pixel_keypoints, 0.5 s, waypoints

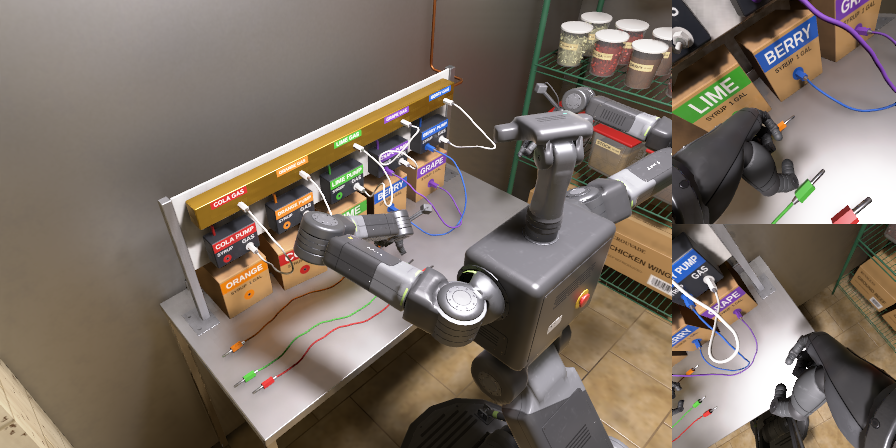R 556 -202 1523, -60 80 12, 13 -5 99, 19, tips 16 23 106, 17 70 108, 6 44 74, -10 40 66, -22 39 59. L 181 69 1533, 28 66 70, 46 54 -70, 18, tips 17 -23 107, 17 -70 107, 6 -43 74, -10 -40 66, -21 -39 60. Base. Camera 1103, -6 -76 -64

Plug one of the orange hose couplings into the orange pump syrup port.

R713316447694373450684369455t500499500i500501500m500500500r500500499l500500499 L536482532549527529541515532t500500499i500500500m500500499r500500500l500500500 B500500500
